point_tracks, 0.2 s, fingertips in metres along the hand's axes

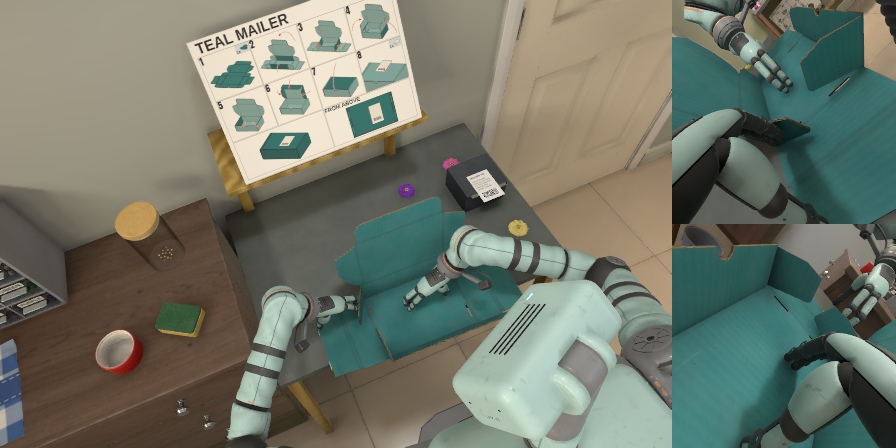R 224 184 1169, 9 54 84, -94 34 -11, 81, tips 13 -7 103, 18 90 104, 3 90 105. L 4 222 1139, 14 48 86, -88 46 -11, 81, tips 12 10 103, 17 -88 104, 3 -90 106. Base. Camera 1876, -12 -54 -84
0: (430.5, 276.5, 1.068)
1: (445.7, 291.2, 1.174)
2: (408.0, 305.8, 1.163)
3 thumb: (0.013, -0.007, 0.103)
4 index: (0.018, 0.090, 0.104)
5 middle: (0.003, 0.090, 0.105)
10: (329.1, 298.9, 1.035)
11: (318.2, 326.7, 1.133)
12: (355.4, 306.3, 1.144)
13 thumb: (0.012, 0.010, 0.103)
14 index: (0.017, -0.088, 0.104)
15 middle: (0.003, -0.090, 0.106)
base: (0.000, 0.000, 0.000)

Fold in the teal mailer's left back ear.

0: (429.9, 278.2, 1.076)
1: (445.6, 292.7, 1.181)
2: (408.1, 307.2, 1.171)
3 thumb: (0.015, -0.005, 0.104)
4 index: (0.018, 0.090, 0.105)
5 middle: (0.002, 0.093, 0.106)
10: (345.6, 301.8, 1.027)
11: (331.9, 327.0, 1.128)
12: (369.6, 307.1, 1.138)
13 thumb: (0.013, 0.010, 0.104)
14 index: (0.018, -0.090, 0.105)
15 middle: (0.003, -0.091, 0.105)
